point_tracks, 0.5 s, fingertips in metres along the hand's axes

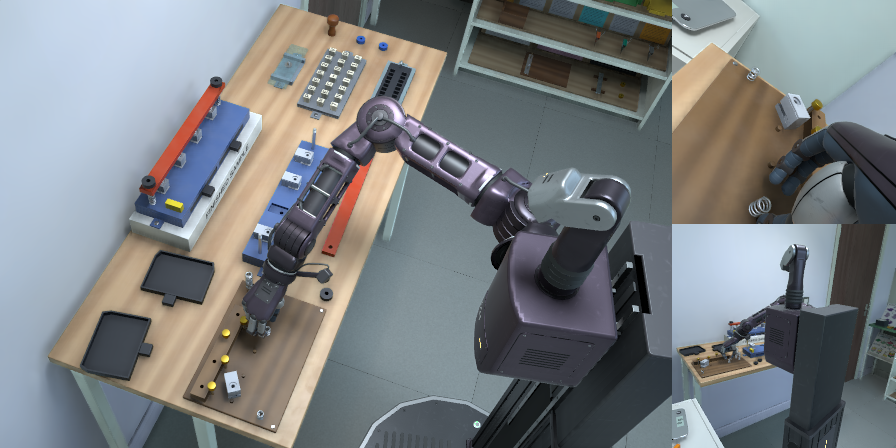R -135 196 1395, -8 59 81, -57 64 -52, 23, tips 12 21 105, 20 57 105, 5 57 105, -8 34 55, -18 33 50. Base. Camera 1284, 8 -59 -80
0: (266.5, 292.4, 1.298)
1: (272.9, 315.8, 1.406)
2: (259.1, 331.5, 1.384)
3 thumb: (0.012, 0.021, 0.105)
4 index: (0.020, 0.057, 0.105)
5 middle: (0.005, 0.057, 0.105)
6 ring: (-0.008, 0.034, 0.055)
7 little: (-0.018, 0.033, 0.050)
base: (0.000, 0.000, 0.000)

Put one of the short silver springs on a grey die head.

0: (266.5, 296.8, 1.312)
1: (273.0, 319.7, 1.420)
2: (259.4, 335.3, 1.398)
4 index: (0.020, 0.058, 0.105)
6 ring: (-0.008, 0.034, 0.056)
7 little: (-0.017, 0.033, 0.049)
